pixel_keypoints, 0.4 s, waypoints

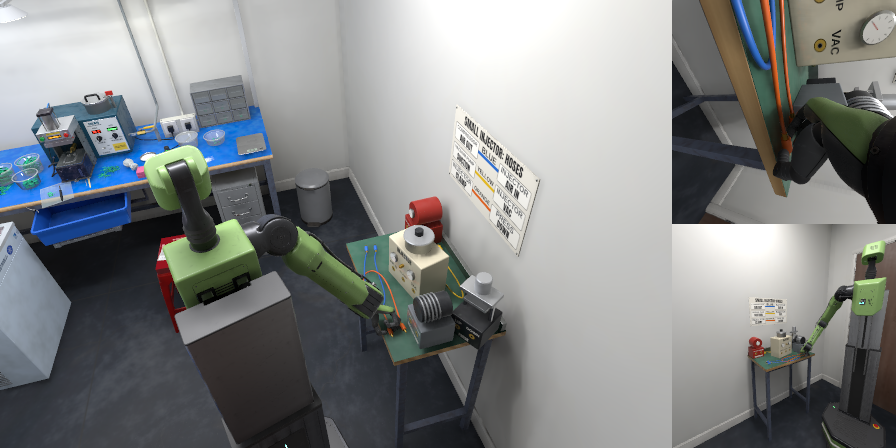R 196 397 1562, 32 94 -8, 93 -30 22, 8, tips 17 31 106, 18 65 107, 6 43 74, -10 40 66. Base. Camera 2131, -7 -76 -65

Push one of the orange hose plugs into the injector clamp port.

R542616501551665502556662500t501503500i501495500m500500500r500500500 B500500500
